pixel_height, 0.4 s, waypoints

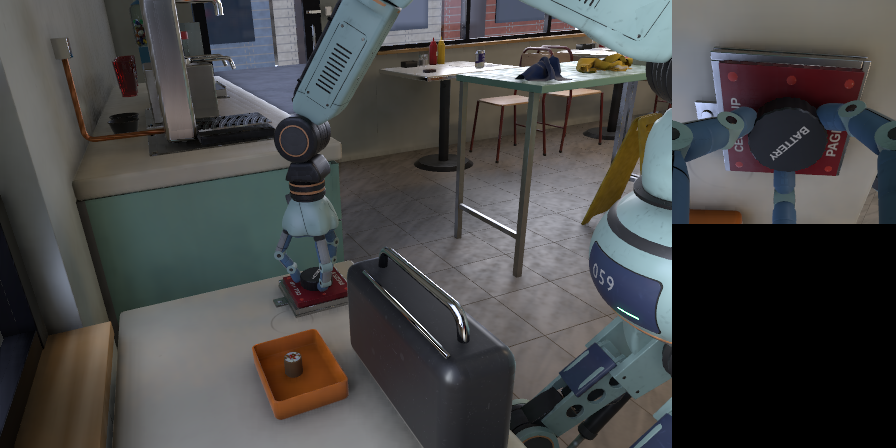R -63 419 771, 0 100 0, 99 0 -10, 49, tips 0 -30 145, 30 17 146, -29 17 146. Base. Camera 458, -2 39 92, 100 6 0

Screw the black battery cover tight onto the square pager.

R314274039500496500506t500495500i504502500m496502500 B500500500
